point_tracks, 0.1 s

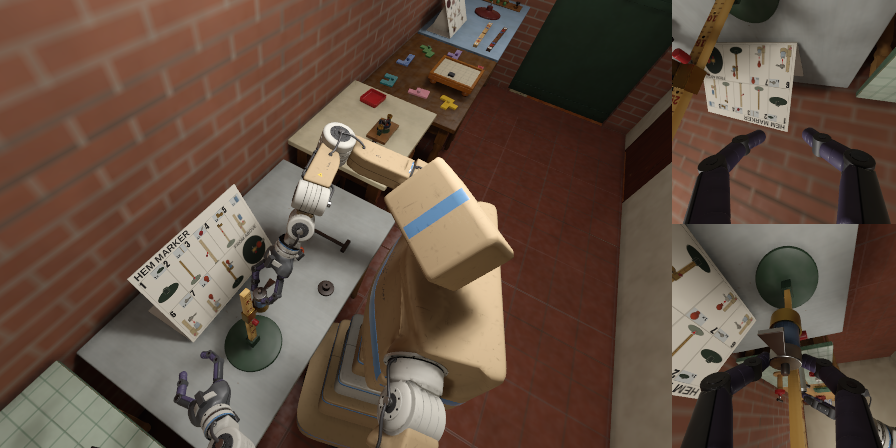R -203 183 908, -51 78 37, 64 63 -44, 29, tips 0 -21 145, 0 24 146. L -321 324 777, -58 -34 74, -70 67 -24, 42, tips 0 29 146, 0 -29 146. Base. Camera 1121, 11 -60 -79
0: (278.7, 258.5, 0.864)
1: (253.4, 285.5, 0.919)
2: (263.5, 298.8, 0.897)
3: (0.000, -0.021, 0.145)
4: (0.000, 0.024, 0.146)
10: (210.2, 404.4, 0.689)
11: (182.5, 376.4, 0.770)
12: (204.3, 355.3, 0.785)
13: (0.000, 0.029, 0.146)
14: (0.000, -0.029, 0.146)
base: (0.000, 0.000, 0.000)

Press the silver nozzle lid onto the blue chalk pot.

0: (278.4, 260.8, 0.871)
1: (255.2, 289.4, 0.923)
2: (262.0, 298.4, 0.908)
3: (0.000, 0.011, 0.129)
4: (0.000, -0.022, 0.119)
10: (210.0, 404.4, 0.689)
11: (182.2, 376.5, 0.770)
12: (204.3, 355.2, 0.785)
